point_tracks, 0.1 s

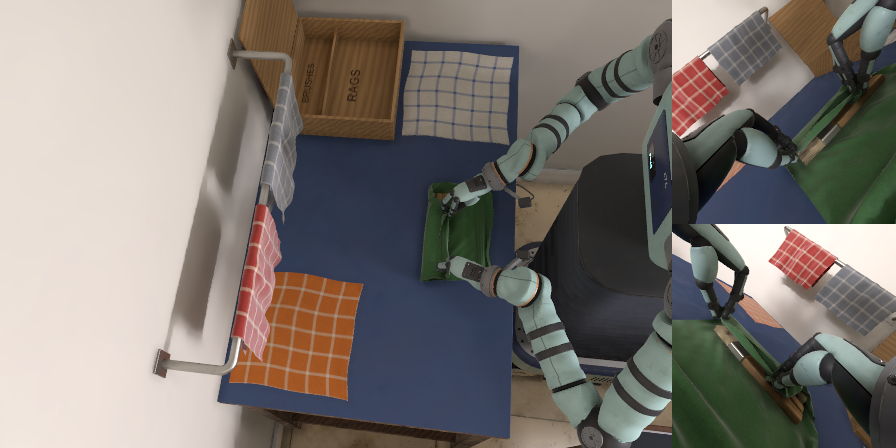R 265 -26 1425, -30 56 78, -93 3 -38, 0, tips 7 34 105, 15 41 105, 2 45 108. L 247 96 1377, -27 10 96, 89 40 20, 0, tips 13 -33 105, 19 -44 106, 4 -44 105. Base. Camera 1364, -9 -38 -92
0: (475.4, 179.7, 1.332)
1: (454.4, 211.7, 1.429)
2: (446.9, 211.9, 1.422)
3: (0.007, 0.034, 0.105)
4: (0.015, 0.041, 0.105)
5: (0.002, 0.045, 0.108)
10: (472.7, 264.5, 1.262)
11: (450.6, 268.3, 1.379)
12: (442.9, 264.8, 1.375)
13: (0.013, -0.033, 0.105)
14: (0.019, -0.044, 0.106)
15: (0.004, -0.044, 0.105)
base: (0.000, 0.000, 0.000)

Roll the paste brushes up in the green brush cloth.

0: (476.8, 180.3, 1.333)
1: (455.7, 212.2, 1.430)
2: (448.2, 212.4, 1.422)
3: (0.013, 0.049, 0.101)
4: (0.017, 0.034, 0.103)
5: (0.004, 0.039, 0.104)
10: (474.1, 265.0, 1.263)
11: (452.0, 268.8, 1.380)
12: (444.2, 265.3, 1.376)
13: (0.013, -0.039, 0.103)
14: (0.018, -0.040, 0.105)
15: (0.004, -0.044, 0.104)
